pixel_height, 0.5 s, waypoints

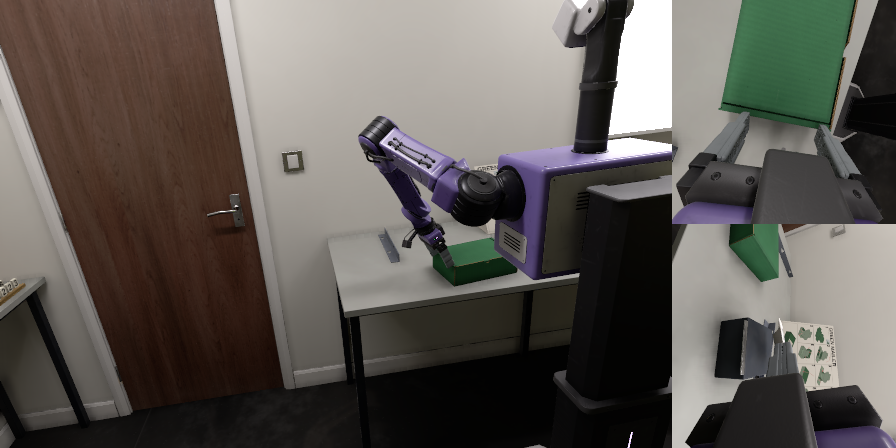R 838 531 1242, -74 28 61, -20 -96 20, 0. L 301 612 1223, 41 91 10, 27 -1 -96, 94. Base. Camera 695, -3 35 94, 100 10 0

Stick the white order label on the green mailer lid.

R571207210480499502499 L440259074501500502501 B500500500
